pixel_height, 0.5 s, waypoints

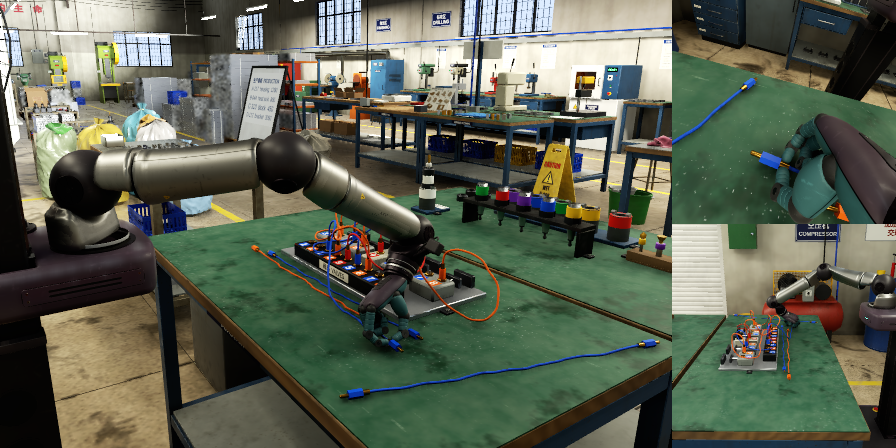R 100 506 935, 18 91 -37, -90 0 -43, 0, tips 18 35 106, 19 56 108, 7 43 69, -10 40 62, -21 40 56. Base. Camera 510, 0 27 96, 100 0 0

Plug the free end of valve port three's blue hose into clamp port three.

R388339018t500502499i501497499m500500499r500500499l500500500 B500500500
